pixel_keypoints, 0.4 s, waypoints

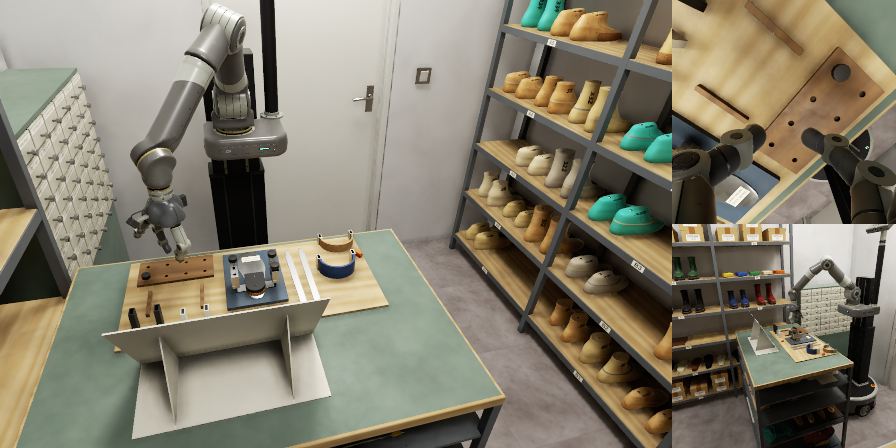R -455 74 1189, -4 84 54, -78 -37 50, 35, tips 0 -30 176, 30 125 157, 0 28 178, -30 125 157. Base. Camera 858, 4 -84 -55

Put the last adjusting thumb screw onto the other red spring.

R305499518324553528303550508t500500500i500500500m500500500r500500500 B500500500
